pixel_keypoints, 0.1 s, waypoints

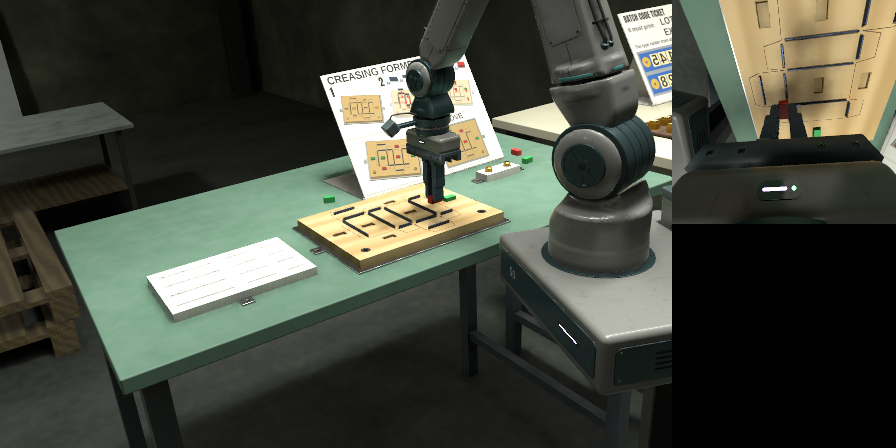R 190 -60 1259, 9 92 38, -48 -30 83, 13. Base. Camera 517, -10 -92 -38

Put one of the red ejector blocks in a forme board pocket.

R555390460563485463556479460 B500500500
